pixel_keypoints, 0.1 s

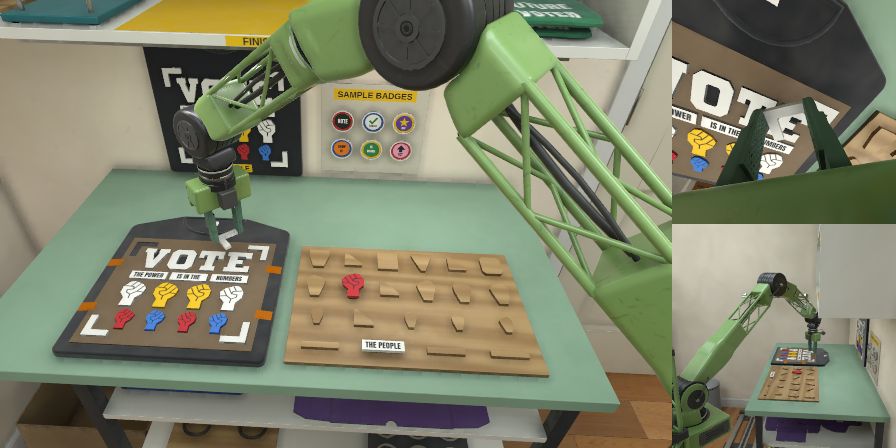R -225 23 933, -1 80 60, 79 -36 49, 43. Base. Camera 648, 2 -80 -61

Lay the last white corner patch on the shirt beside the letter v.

R356440504352519509379507499 B500500500
